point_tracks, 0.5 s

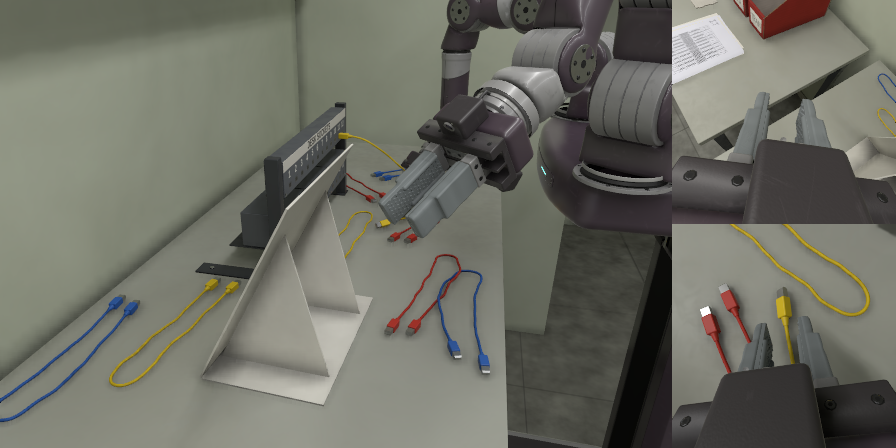R 160 -61 1337, -58 81 -3, -55 -37 74, 27. L 67 -11 502, -69 69 -21, -56 -33 76, 29. Base. Camera 563, -1 -91 -41
0: (427.5, 159.5, 1.340)
1: (405.6, 201.8, 1.319)
2: (393.4, 195.4, 1.354)
10: (488.2, 127.4, 0.528)
11: (390.2, 203.4, 0.520)
12: (425.0, 219.7, 0.483)
base: (0.000, 0.000, 0.000)

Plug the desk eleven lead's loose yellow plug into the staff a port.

0: (428.5, 175.4, 1.303)
1: (398.2, 216.0, 1.308)
2: (387.3, 204.0, 1.335)
10: (488.4, 128.1, 0.527)
11: (390.2, 204.1, 0.520)
12: (425.0, 220.6, 0.483)
